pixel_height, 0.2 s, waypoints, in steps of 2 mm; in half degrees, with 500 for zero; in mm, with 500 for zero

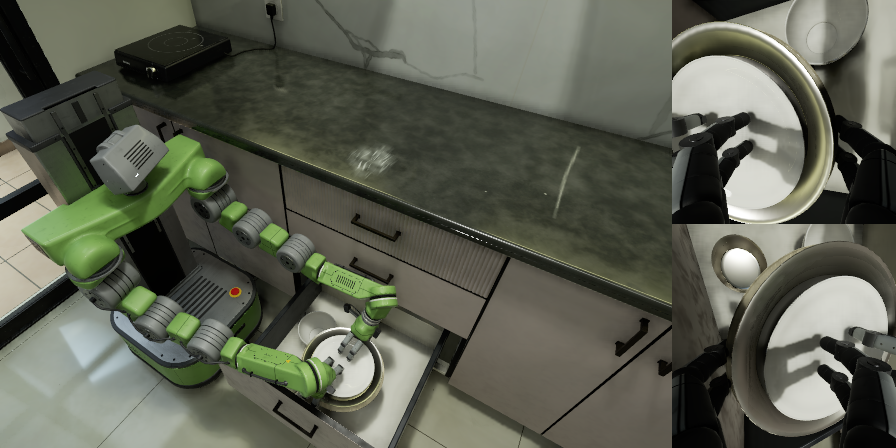R -35 1174 481, 12 93 34, 60 -34 73, 95, tips 19 -62 146, 18 48 148, -18 48 148, -18 -62 146. L 55 1181 602, -32 94 -11, 58 29 76, 90, tips 18 60 147, 18 -46 148, -18 -45 148, -18 62 146. Camera 1515, 0 71 70, 100 0 0

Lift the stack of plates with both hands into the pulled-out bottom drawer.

R325381165500500499489t499506501i500503500m500503500r500508502 L352348161500500500491t500492501i500499500m500499500r500487502
